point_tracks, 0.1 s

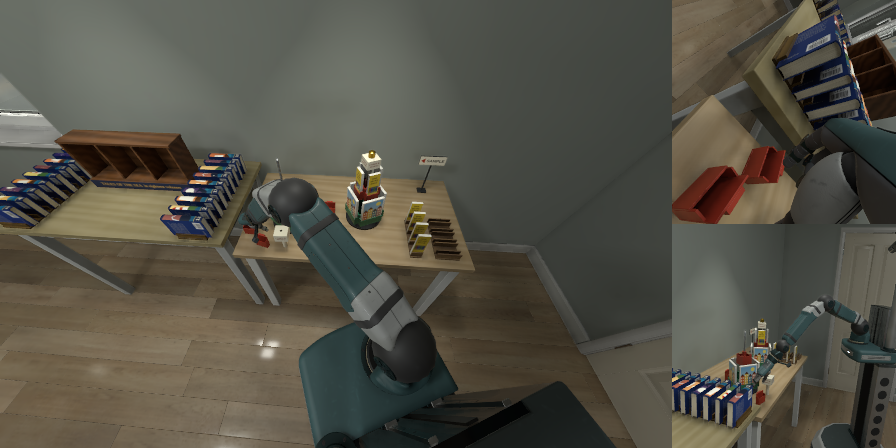R -344 12 973, 14 31 94, -94 -25 22, 51, tips 15 2 125, 15 92 125, 6 44 74. Base. Head -19 50. Camera 873, 0 -64 -77
0: (241.0, 216.5, 0.860)
1: (262.9, 227.7, 0.965)
2: (248.7, 223.6, 0.981)
3: (0.015, 0.002, 0.125)
4: (0.015, 0.092, 0.125)
5: (0.006, 0.044, 0.074)
base: (0.000, 0.000, 0.000)
head: (-0.327, 0.878)

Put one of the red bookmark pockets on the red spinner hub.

0: (242.4, 222.1, 0.867)
1: (263.8, 232.9, 0.973)
2: (249.7, 228.5, 0.988)
3: (0.015, 0.002, 0.124)
head: (-0.328, 0.878)
